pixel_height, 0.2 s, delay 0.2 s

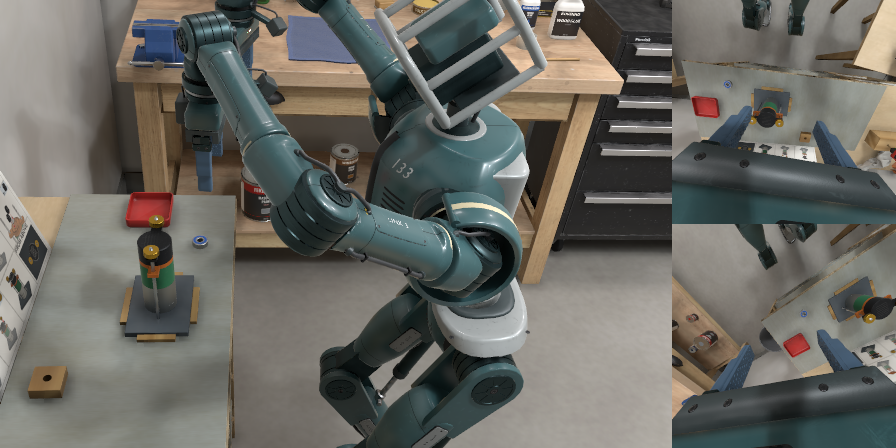R -135 637 1210, 0 100 0, -27 0 -96, 89. L -146 634 939, 0 100 0, -3 0 -100, 86. Base. Camera 988, 4 61 79, 100 -7 0

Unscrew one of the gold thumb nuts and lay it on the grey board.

R214104308500598500447 L166204276500540501450 B500500500
